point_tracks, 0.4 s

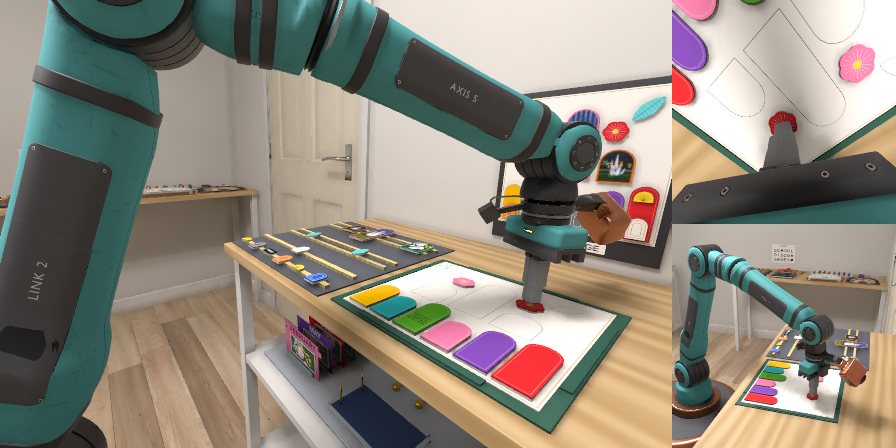R 318 114 508, -1 97 23, -15 -23 96, 0. Base. Camera 249, 1 -97 -23
0: (543.0, 220.9, 0.481)
1: (535.7, 295.7, 0.499)
2: (526.4, 290.2, 0.518)
base: (0.000, 0.000, 0.000)

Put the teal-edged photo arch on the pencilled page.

0: (502.0, 198.6, 0.549)
1: (508.1, 269.9, 0.545)
2: (480.2, 257.3, 0.608)
